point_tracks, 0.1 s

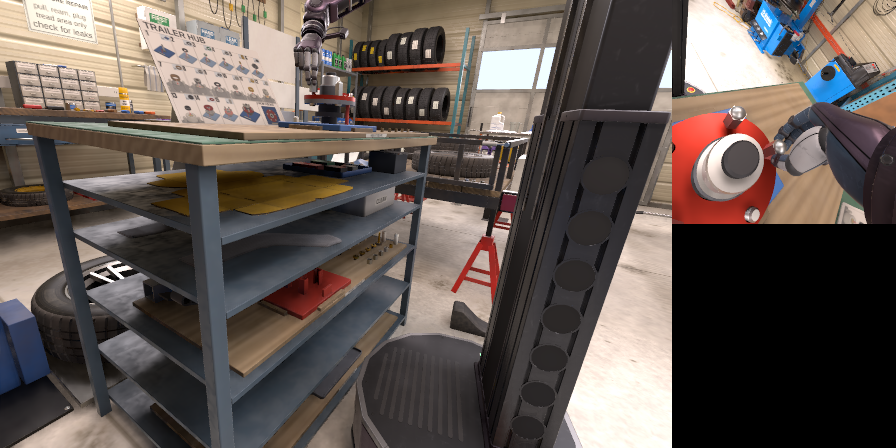R -60 -368 812, -5 95 31, -13 30 -94, 11, tips 10 25 104, 19 51 105, 5 48 104, -8 36 47, -18 35 43. Base. Camera 891, 5 -95 -30
0: (313.0, 26.9, 0.775)
1: (312.9, 80.8, 0.827)
2: (310.5, 79.3, 0.798)
3: (0.010, 0.025, 0.104)
4: (0.019, 0.051, 0.105)
5: (0.005, 0.048, 0.104)
6: (-0.008, 0.036, 0.047)
7: (-0.018, 0.035, 0.043)
base: (0.000, 0.000, 0.000)

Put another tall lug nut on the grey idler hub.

0: (313.2, 27.3, 0.777)
1: (315.3, 81.1, 0.825)
2: (308.6, 79.5, 0.800)
3: (0.011, 0.024, 0.104)
4: (0.019, 0.052, 0.105)
5: (0.006, 0.049, 0.104)
6: (-0.008, 0.035, 0.047)
